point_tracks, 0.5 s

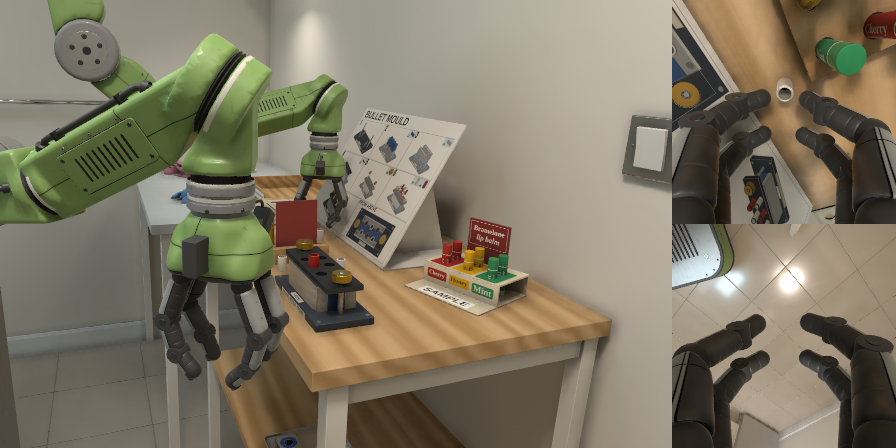R -109 132 535, -4 96 26, 94 12 -31, 28, tips 18 -22 147, 18 22 147, -18 22 147, -18 -22 147. L -31 -11 1184, -4 97 26, -100 -6 6, 22, tips 18 19 147, 18 -19 147, -18 -19 147, -18 19 146. Base. Camera 346, 4 -96 -26
0: (221.0, 240.4, 0.503)
1: (200.7, 354.5, 0.542)
2: (244.6, 364.5, 0.527)
3: (0.018, -0.022, 0.147)
4: (0.018, 0.022, 0.147)
5: (-0.018, 0.022, 0.147)
6: (-0.018, -0.022, 0.147)
10: (322.3, 162.1, 1.153)
11: (310.5, 217.3, 1.186)
12: (330.3, 218.5, 1.183)
13: (0.018, 0.019, 0.147)
14: (0.018, -0.019, 0.147)
15: (-0.018, -0.019, 0.147)
16: (-0.018, 0.019, 0.146)
base: (0.000, 0.000, 0.000)

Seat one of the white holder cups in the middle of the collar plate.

0: (221.1, 240.5, 0.503)
1: (200.6, 354.6, 0.542)
2: (244.9, 364.6, 0.527)
4: (0.018, 0.022, 0.146)
10: (322.0, 171.2, 1.159)
11: (313.1, 226.1, 1.191)
12: (327.2, 226.9, 1.189)
13: (0.018, 0.012, 0.147)
14: (0.018, -0.012, 0.147)
15: (-0.018, -0.012, 0.147)
16: (-0.018, 0.013, 0.147)
